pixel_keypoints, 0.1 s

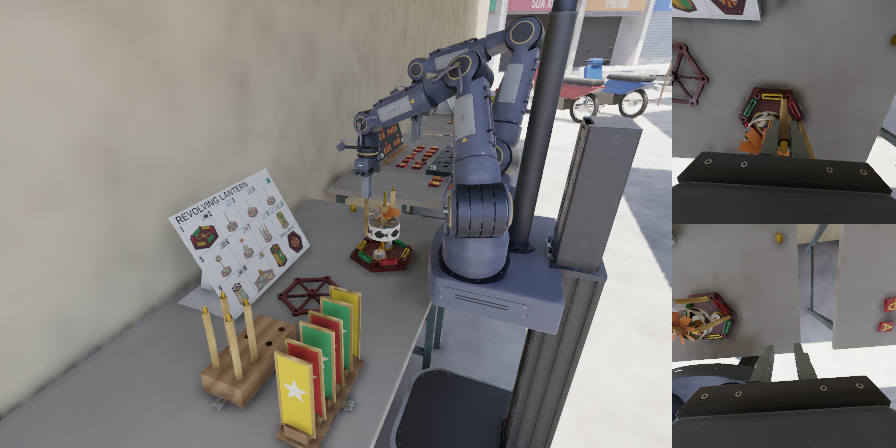R 281 -305 1353, 2 90 43, 43 -40 81, 28. L 99 -98 1225, 2 90 43, 45 -39 81, 13. Base. Camera 1460, -2 -90 -43

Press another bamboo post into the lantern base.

R581317500 L532402510532454506530457514 B500500500
